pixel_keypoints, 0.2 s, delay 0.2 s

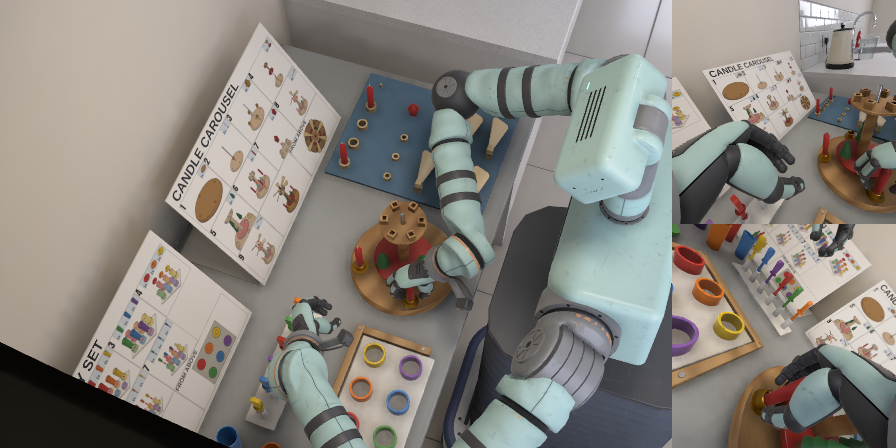R 140 131 1710, 7 45 89, -99 -6 11, 27, tips 12 19 105, 17 59 105, 3 59 105. L -10 157 1571, 56 2 83, 59 69 -42, 16, tips 13 -25 105, 18 -54 105, 3 -53 105. Base. Camera 2453, -8 -46 -89

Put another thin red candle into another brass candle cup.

R570569495585609495557606496t500499500i500501500m500501500 L452641500501648499486621501i500501500m500500500 B500500500
